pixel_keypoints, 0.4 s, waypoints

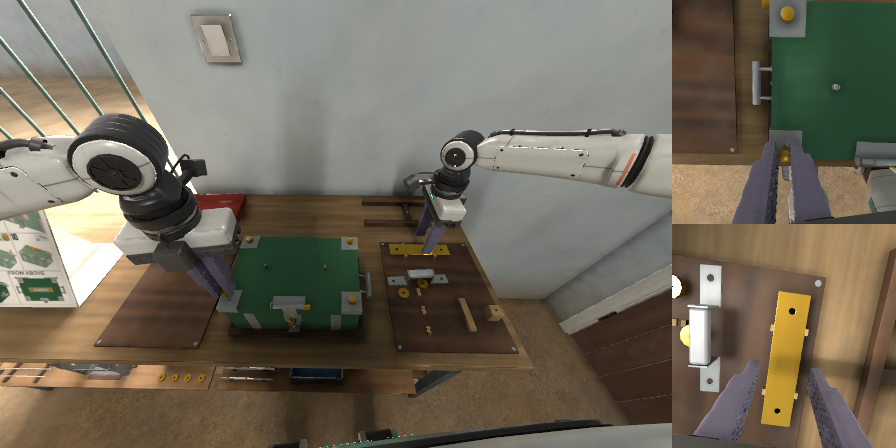R 236 44 602, 0 70 72, 2 -72 70, 52. L -203 114 401, 0 70 72, 99 -11 10, 13. Base. Head -6 46. Camera 1316, 0 -70 -72

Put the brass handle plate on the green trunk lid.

L359539520394597514383600518 B500500500
